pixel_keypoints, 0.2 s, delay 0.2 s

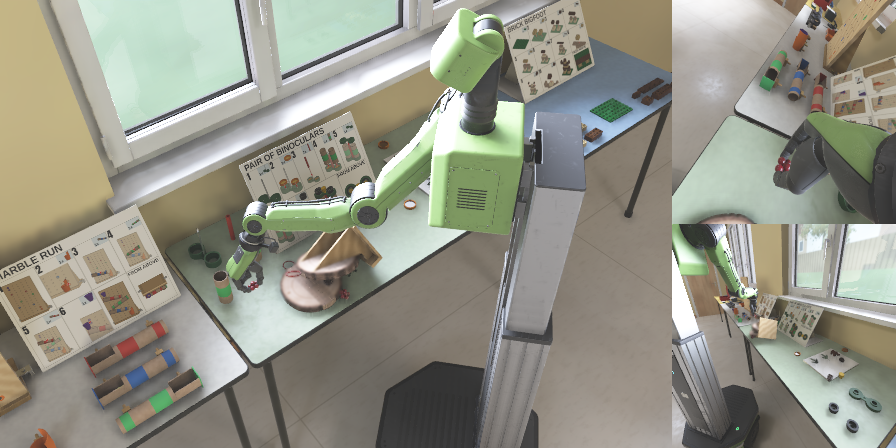R -222 166 1767, 30 59 75, -85 53 -8, 9, tips 14 32 124, 15 66 126, 7 45 63, -10 43 56. Base. Camera 1480, -6 -71 -70

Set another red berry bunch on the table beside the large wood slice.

R408575521425607521418612521t501511497i502488497r500500500 B500500500
